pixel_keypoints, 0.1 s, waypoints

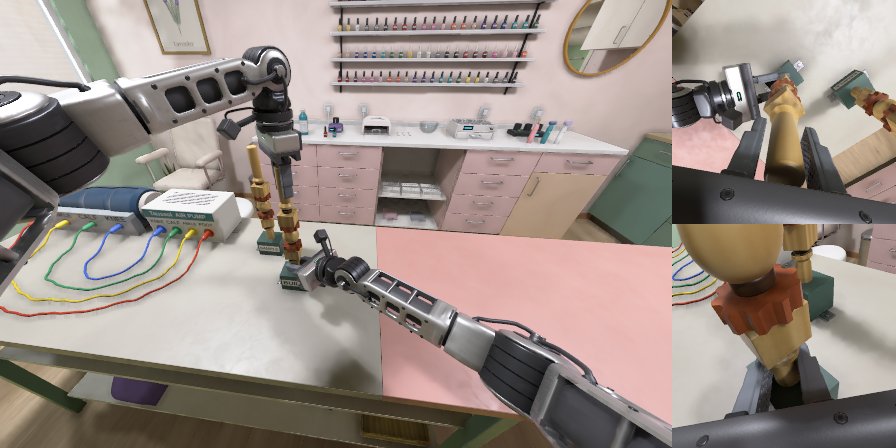R -113 110 616, -71 2 70, 62 -46 64, 24. L -112 -78 482, 0 81 58, -51 -50 70, 36. Base. Head 6 36. Camera 524, 0 -81 -58

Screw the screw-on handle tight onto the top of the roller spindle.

R488566499455561512461555487 L439357500446443475449448526 B500500500 E502500
